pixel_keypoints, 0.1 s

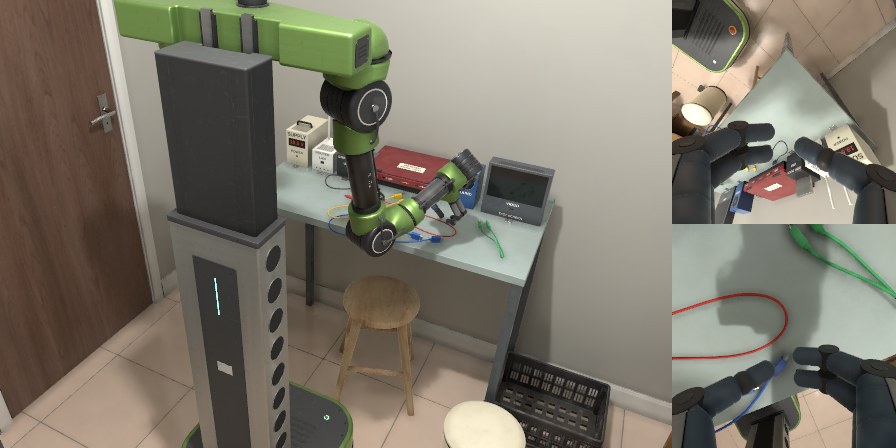R 340 -14 1777, 14 77 62, 71 36 -60, 16, tips 0 -17 130, 12 16 131, -12 16 130. L -306 -305 1902, 28 78 57, -21 -53 82, 18, tips 0 18 129, 12 -17 130, -12 -17 130. Base. Camera 1003, 2 -85 -53

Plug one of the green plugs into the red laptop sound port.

R606448500607490501616491506t500500500i500500500m500499499 L393312500t500500500i500500500m500500500 B500500500
